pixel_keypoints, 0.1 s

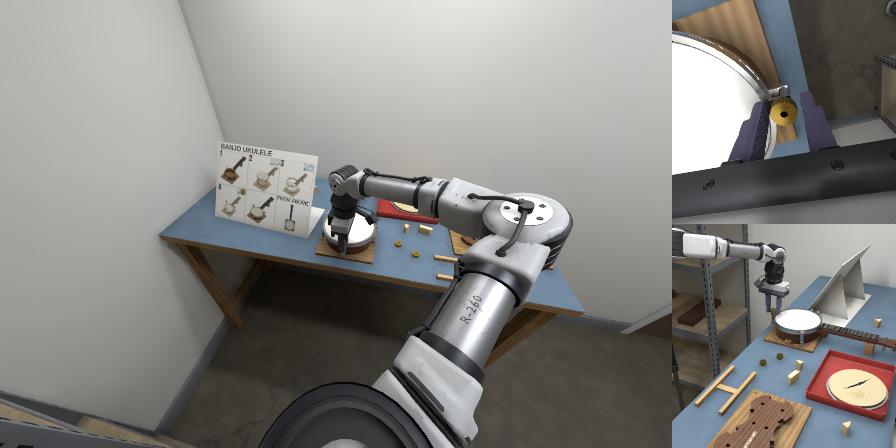R 24 61 707, 1 76 65, -27 63 -73, 32. Base. Camera 600, 0 -75 -66

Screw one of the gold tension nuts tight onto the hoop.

R507482500508517505504538495 B500500500
